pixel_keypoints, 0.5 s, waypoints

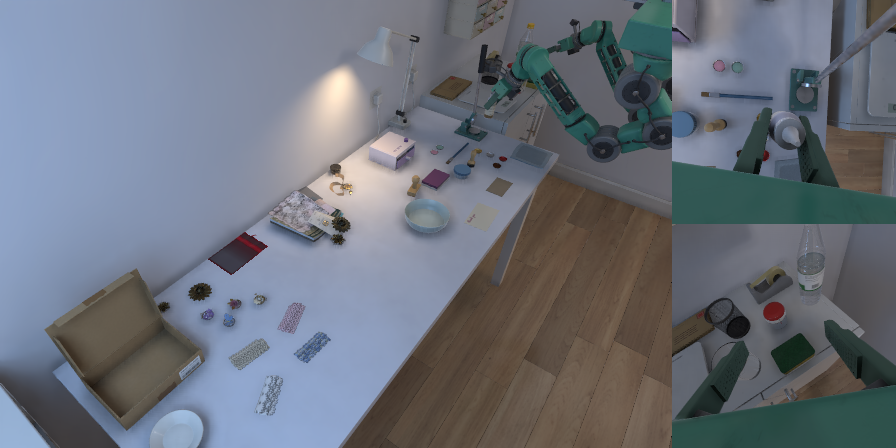R 962 -774 2074, -40 -1 92, 87 -33 38, 104. L 573 -440 1730, -31 44 84, 74 -43 51, 31. Base. Camera 993, 1 -75 -67

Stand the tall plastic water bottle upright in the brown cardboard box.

R735228500702247500721238500 L671290500654322498648326501 B500481501
